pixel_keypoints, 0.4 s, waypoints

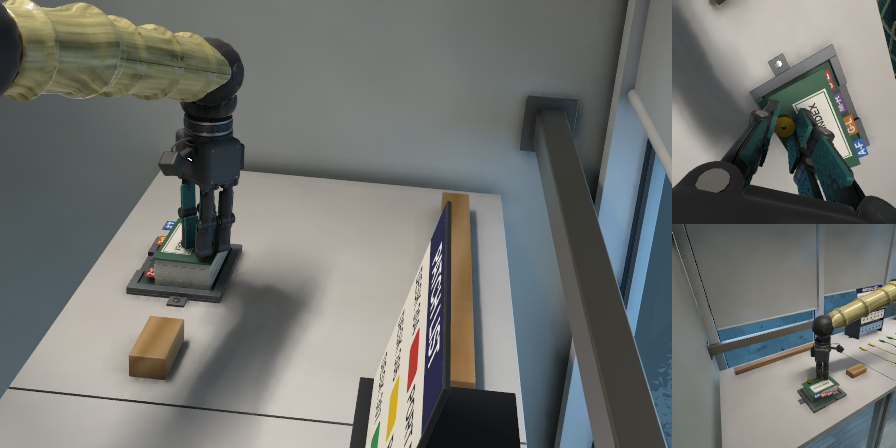R -176 18 1518, -6 92 39, -63 -34 70, 21. Base. Camera 698, 6 -92 -39

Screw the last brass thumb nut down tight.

R372392500366525498374509501 B501500500
